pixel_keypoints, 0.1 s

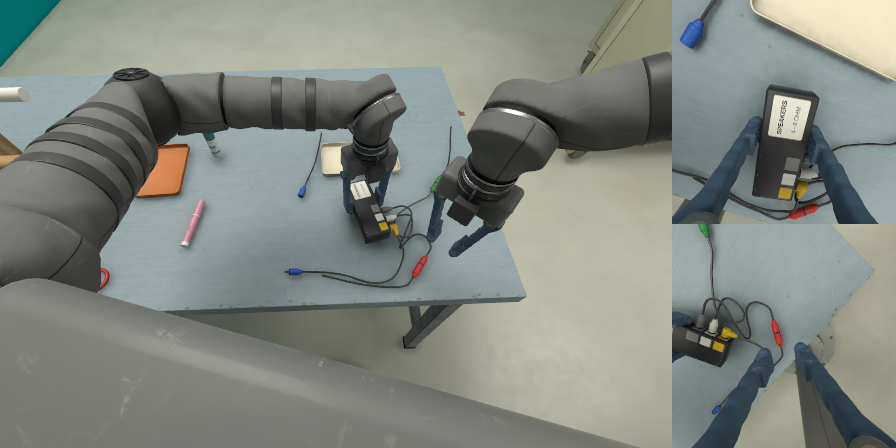R 192 27 544, 0 52 85, 76 55 -33, 28. L 63 -51 702, 1 54 84, 95 -26 16, 55. Camera 612, 0 -53 -85

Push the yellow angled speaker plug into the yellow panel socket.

R634462500 L531409500540460498513470501
